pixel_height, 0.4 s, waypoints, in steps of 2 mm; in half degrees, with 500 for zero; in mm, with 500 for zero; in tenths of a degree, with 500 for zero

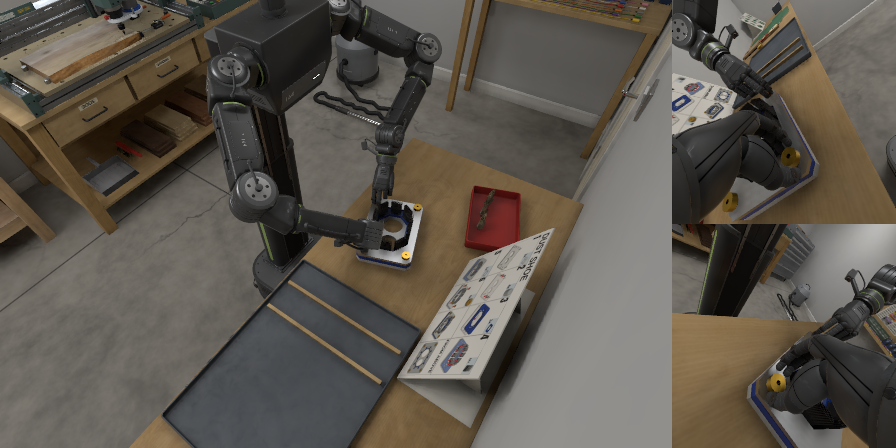R 30 966 705, 0 100 0, 3 0 100, 29, tips 13 18 105, 20 60 106, 6 60 105, -8 33 56, -18 32 50. L 87 966 890, 0 100 0, 24 0 97, 29, tips 12 -19 104, 20 -60 105, 5 -60 106, -8 -34 55, -18 -33 50. Base. Camera 1873, -4 78 63, 100 5 0

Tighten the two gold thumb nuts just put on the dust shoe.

R362244452499501500475t500505500i500490500m500491500r500500500l501500499 L377198451500500499489t500492500i500507500m500502500r500500500l500500500 B500500500
